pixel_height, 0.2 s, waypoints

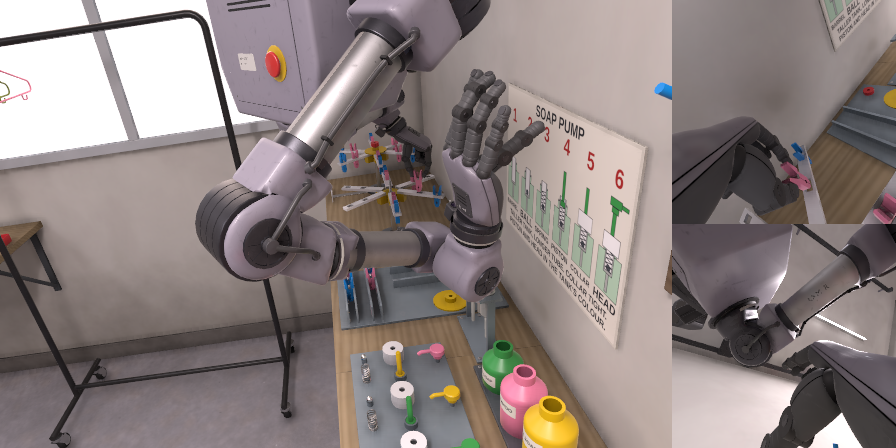R 185 154 570, 65 -75 14, -67 -65 -35, 96, tips 15 -12 123, 26 105 124, 5 106 125, -16 106 122, -40 102 103. L 176 522 1346, -2 100 1, -96 -2 26, 10, tips 15 -29 124, 22 -62 126, 5 -45 62, -12 -43 55, -28 -41 50. Base. Camera 747, -6 44 90, 99 14 0

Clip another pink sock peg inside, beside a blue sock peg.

R508107592t500500500i500500500m500500500r500500500 L418174218501500500490t503487497i499513495m500500500r500500500l500500500 B500500500
